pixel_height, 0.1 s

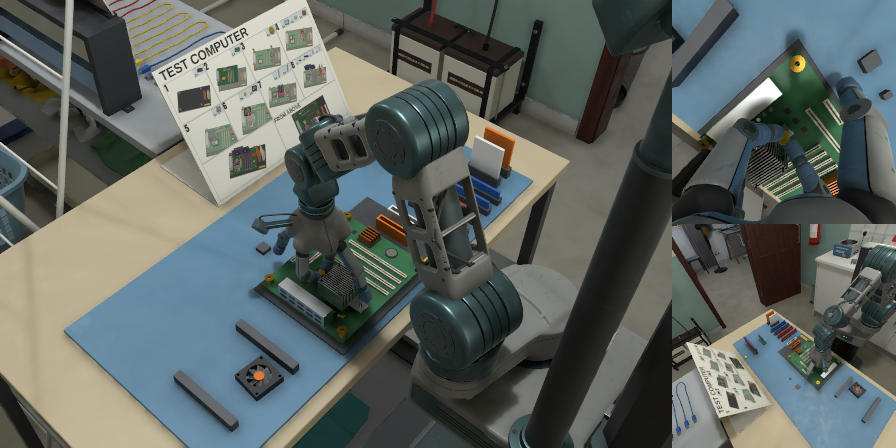R -21 1005 858, 3 100 0, 58 -2 81, 8, tips 0 -13 157, 97 0 156, 0 14 157, -97 0 156. Base. Camera 1070, 0 72 70, 100 -1 0

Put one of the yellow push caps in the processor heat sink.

R320270065500500500492t500513494i500500500m500477486r500500500 B500500500
